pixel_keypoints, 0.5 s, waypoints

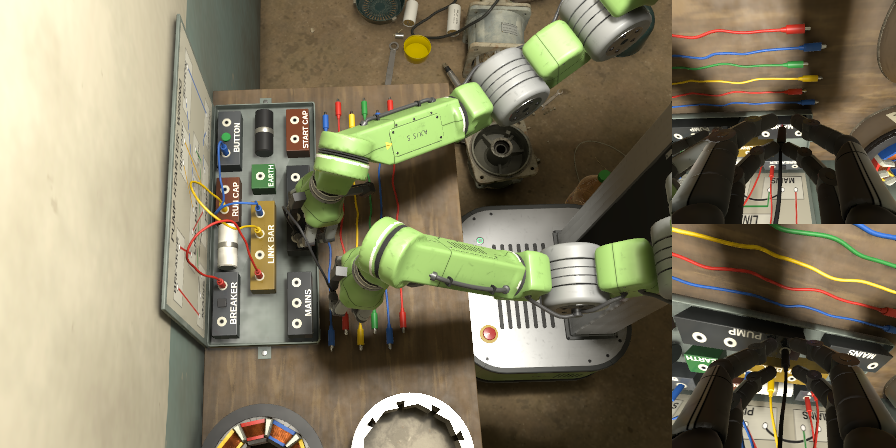R -53 4 1265, -26 41 88, 29 90 -34, 13, tips 18 -14 147, 18 14 147, -18 16 147, -18 -17 147. L 15 114 1170, -24 31 92, -4 94 -33, 13, tips 18 14 147, 18 -14 147, -18 -13 147, -18 5 146. Base. Camera 1274, -2 -33 -94

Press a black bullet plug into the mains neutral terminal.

R525411464505445469513473469t500500500i500500500m500498499r500503500 L485581535470623530470591532t500500500i500500500m493508497r501493497 B500500500
